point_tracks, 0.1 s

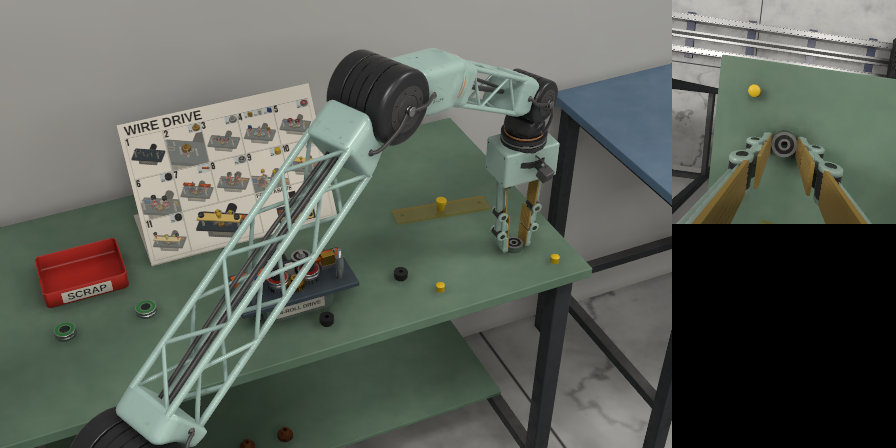R 374 25 2016, 3 79 61, -93 25 -27, 40. Base. Camera 1298, -4 -79 -61
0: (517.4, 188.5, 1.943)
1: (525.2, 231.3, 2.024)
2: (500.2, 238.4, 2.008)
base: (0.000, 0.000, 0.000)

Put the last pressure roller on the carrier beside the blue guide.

0: (517.4, 188.3, 1.943)
1: (517.6, 233.3, 2.020)
2: (507.9, 236.1, 2.013)
